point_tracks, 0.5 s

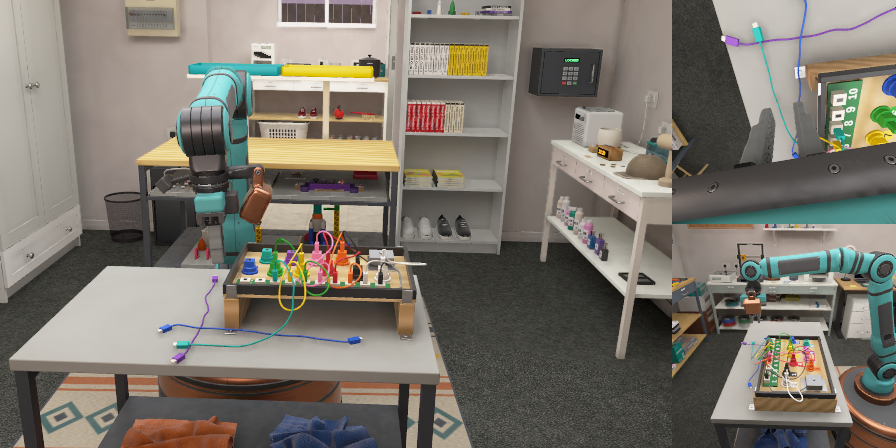R -214 54 1169, 5 95 30, -8 -29 95, 22. Camera 568, 2 -96 -29
0: (210.3, 188.6, 1.133)
1: (216.2, 256.7, 1.149)
2: (218.4, 249.0, 1.189)

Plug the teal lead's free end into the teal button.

0: (221.4, 230.3, 1.128)
1: (197.6, 294.8, 1.135)
2: (199.2, 285.8, 1.174)
